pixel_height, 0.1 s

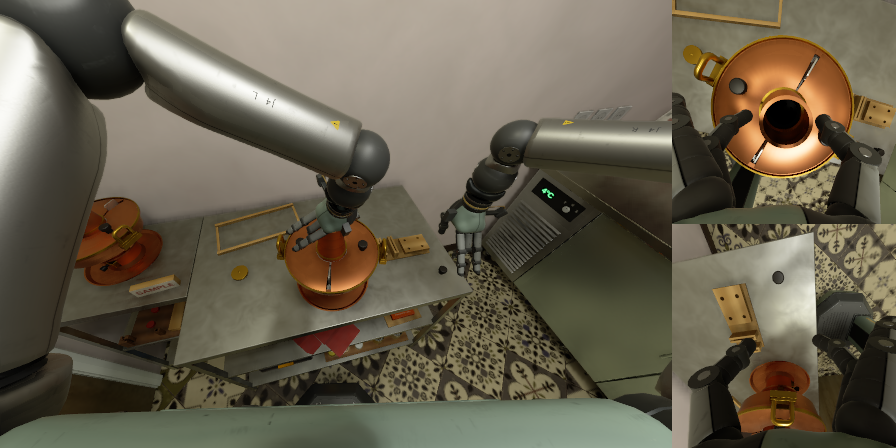R 322 514 382, -2 100 1, 14 1 -99, 66, tips 0 -43 145, 23 100 132, 0 41 146, -23 102 130. L -15 452 380, -16 92 36, 91 0 41, 74, tips 0 47 145, 23 -103 129, 0 -45 147, -23 -102 129. Base. Head -1 49. Camera 727, 0 75 66, 100 0 0

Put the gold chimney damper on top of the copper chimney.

R448240213500500500499i500503497m500500500r500500500 L330226279500500500501t500500500i500500500m500500500r500500500 B500500500 E501500
